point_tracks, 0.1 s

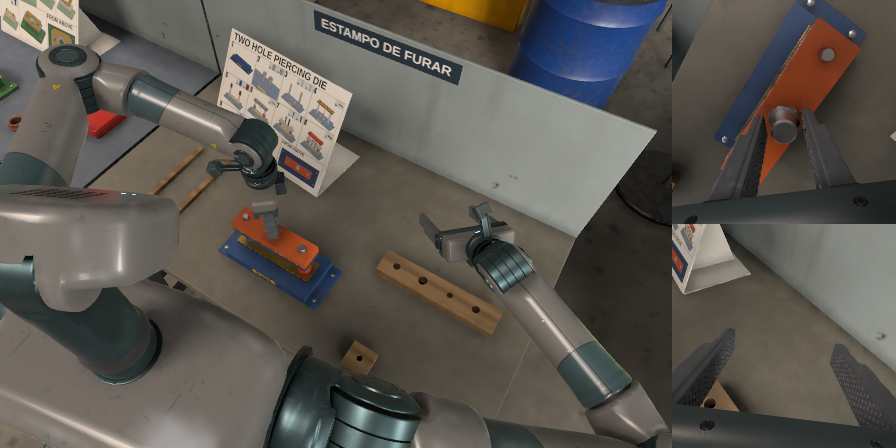R 241 -16 1023, -15 -35 92, 98 -16 10, 100. L -143 2 1065, 1 56 83, -15 -82 55, 37. Base. Camera 1051, -1 -56 -83
0: (470.6, 236.7, 0.912)
1: (420.6, 219.9, 1.018)
2: (474.4, 211.1, 1.029)
10: (263.3, 190.8, 0.965)
11: (269.8, 213.6, 1.080)
12: (271.7, 234.6, 1.049)
base: (0.000, 0.000, 0.000)

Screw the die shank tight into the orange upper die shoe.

0: (470.4, 236.5, 0.912)
1: (420.4, 219.8, 1.018)
2: (474.3, 211.0, 1.029)
10: (263.1, 191.2, 0.966)
11: (263.3, 216.0, 1.078)
12: (277.8, 232.5, 1.053)
